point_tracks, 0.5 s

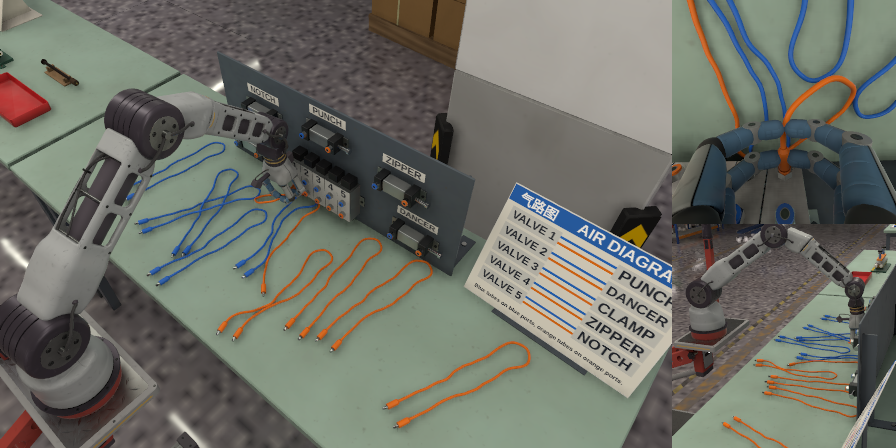R -142 -80 1479, 10 60 80, -76 -48 45, 0, tips 18 -7 130, 18 9 130, -18 10 131, -18 -11 131. Base. Camera 1089, -2 -67 -74
0: (277.1, 166.0, 1.383)
1: (287.5, 196.5, 1.474)
2: (282.5, 193.3, 1.483)
3: (0.018, -0.007, 0.130)
4: (0.018, 0.009, 0.130)
5: (-0.018, 0.010, 0.131)
6: (-0.018, -0.011, 0.131)
base: (0.000, 0.000, 0.000)

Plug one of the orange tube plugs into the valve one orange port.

0: (277.0, 166.0, 1.382)
1: (287.4, 196.6, 1.473)
2: (282.4, 193.4, 1.482)
3: (0.018, 0.004, 0.122)
4: (0.018, -0.010, 0.117)
5: (-0.018, -0.011, 0.116)
6: (-0.018, 0.010, 0.116)
